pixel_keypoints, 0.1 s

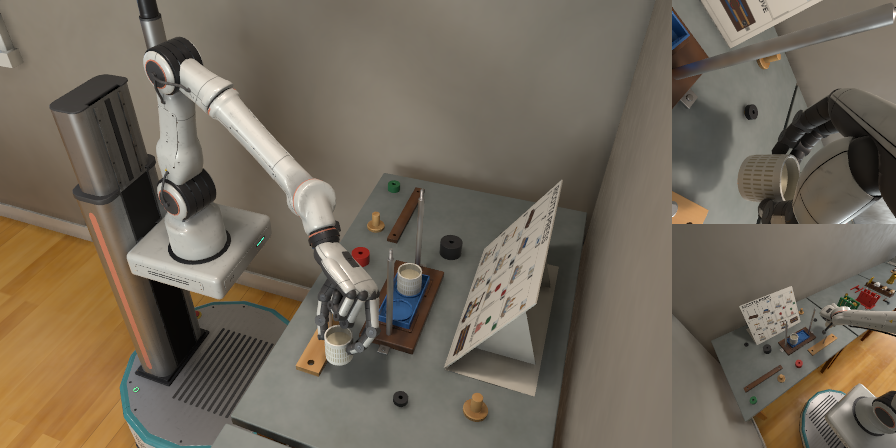R 7 233 1198, -26 96 12, 86 28 -43, 51, tips 22 30 176, 34 103 178, 9 102 178, -14 60 80, -31 60 73. Base. Camera 1055, -4 -78 -62

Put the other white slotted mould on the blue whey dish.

R514546514488623510511636517t501515497i499491498m500493498r500501499l500500500 B500500500
